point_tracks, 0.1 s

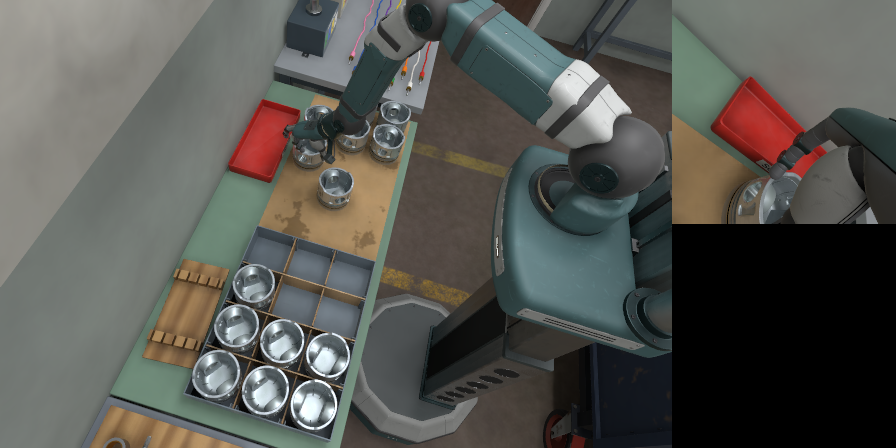R -76 -205 1183, 0 36 93, -88 -44 17, 81, tips 15 -1 124, 21 64 126, 4 126 121. Base. Camera 1069, 12 -49 -86
0: (304.6, 124.2, 1.071)
1: (323.6, 156.7, 1.174)
2: (291.8, 141.6, 1.192)
3: (0.015, -0.001, 0.124)
4: (0.021, 0.064, 0.126)
5: (0.004, 0.126, 0.121)
base: (0.000, 0.000, 0.000)

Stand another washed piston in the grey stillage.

0: (309.9, 112.2, 1.104)
1: (328.6, 144.9, 1.206)
2: (298.4, 129.2, 1.226)
